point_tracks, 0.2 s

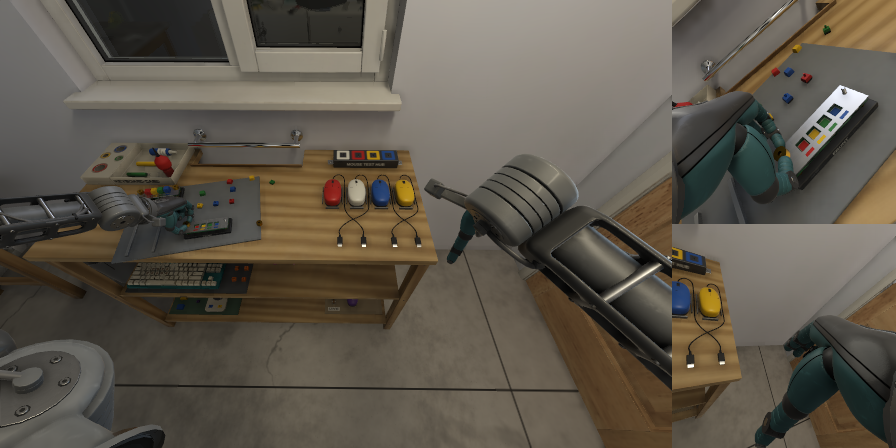R 244 24 471, 0 61 80, 65 -60 46, 96, tips 15 -12 123, 21 106 124, 4 106 125, -13 107 122. L -440 5 747, 1 61 79, -13 79 -60, 5, tips 18 -32 106, 18 -60 109, 7 -45 63, -10 -43 56. Camera 625, 0 -61 -79
0: (498.5, 190.1, 0.376)
1: (451.7, 256.0, 0.445)
2: (477.6, 217.3, 0.498)
3: (0.015, -0.012, 0.123)
4: (0.021, 0.106, 0.124)
5: (0.004, 0.106, 0.125)
6: (-0.013, 0.107, 0.122)
10: (164.9, 196.9, 0.652)
11: (184.8, 228.2, 0.739)
12: (188.9, 221.5, 0.754)
13: (0.018, -0.032, 0.106)
14: (0.018, -0.060, 0.109)
15: (0.007, -0.045, 0.063)
16: (-0.010, -0.043, 0.056)

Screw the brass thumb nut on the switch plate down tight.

0: (498.5, 190.1, 0.376)
1: (451.7, 256.1, 0.445)
2: (477.6, 217.3, 0.498)
10: (165.0, 197.3, 0.652)
11: (184.9, 227.9, 0.741)
12: (188.9, 222.7, 0.753)
13: (0.017, -0.035, 0.105)
14: (0.019, -0.052, 0.105)
16: (-0.010, -0.043, 0.057)
